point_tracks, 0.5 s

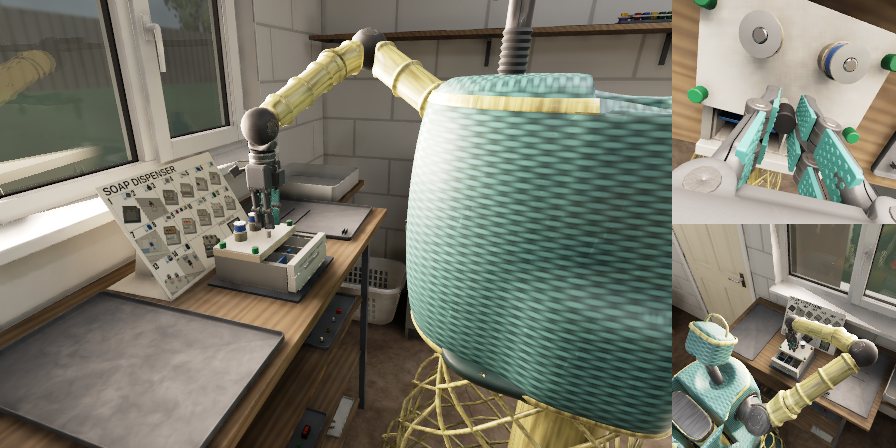R -174 -12 980, 1 93 37, 33 -35 87, 18. Base. Camera 1397, -1 -93 -37
0: (263.0, 172.1, 0.935)
1: (263.0, 220.9, 0.963)
2: (270.3, 215.7, 0.997)
base: (0.000, 0.000, 0.000)

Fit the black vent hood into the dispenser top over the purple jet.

0: (262.9, 179.6, 0.943)
1: (264.9, 226.6, 0.978)
2: (268.8, 223.7, 0.996)
